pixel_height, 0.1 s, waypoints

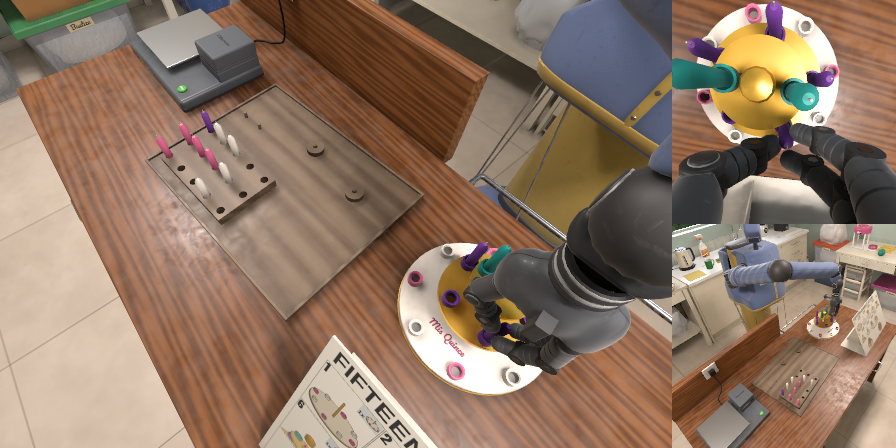R 214 444 99, 4 100 -2, 73 -4 -68, 3, tips 0 -14 176, 15 15 179, -15 7 176. Camera 594, 0 86 50, 100 0 0

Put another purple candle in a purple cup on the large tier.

R502329150500499500497t500502500i500496499m500500500
